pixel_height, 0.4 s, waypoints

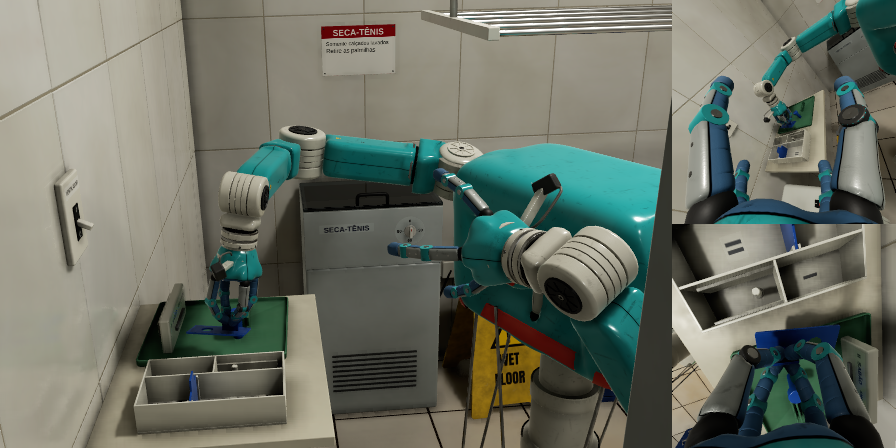R -190 547 1052, -16 98 -12, -55 2 84, 0, tips 0 -7 122, 10 0 119, 0 7 122, -7 0 122. L 126 304 787, -49 14 86, 87 -3 49, 126, tips 0 73 123, 73 0 123, 0 -73 123, -73 0 123. Base. Camera 638, -1 34 94, 100 2 0

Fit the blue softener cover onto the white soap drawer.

R254327105516471498499t500535462i462500457m500459441r543500439 L446234334 B500500500
